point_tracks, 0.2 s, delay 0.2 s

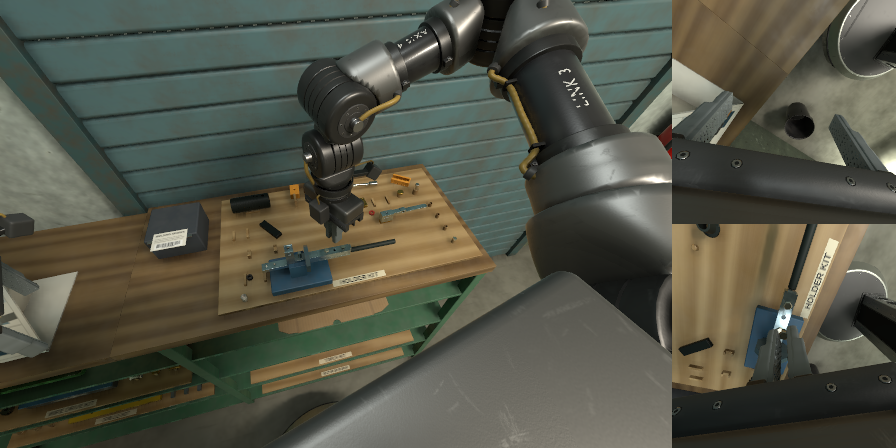R -5 21 574, 1 65 76, 69 55 -47, 9. L -460 137 411, 0 64 76, 64 58 -50, 110. Base. Head -27 50. Camera 593, 0 -64 -76
0: (332.0, 190.8, 0.483)
1: (328.2, 229.2, 0.581)
2: (337.6, 237.0, 0.568)
10: (-60.3, 274.4, 0.319)
11: (32.4, 349.8, 0.379)
12: (24.7, 284.3, 0.443)
base: (0.000, 0.000, 0.000)
head: (-0.468, 0.871)

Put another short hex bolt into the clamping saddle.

0: (333.1, 199.7, 0.500)
1: (330.1, 236.7, 0.596)
2: (336.5, 242.0, 0.587)
10: (-59.7, 274.0, 0.319)
11: (32.9, 349.5, 0.379)
12: (25.1, 284.0, 0.443)
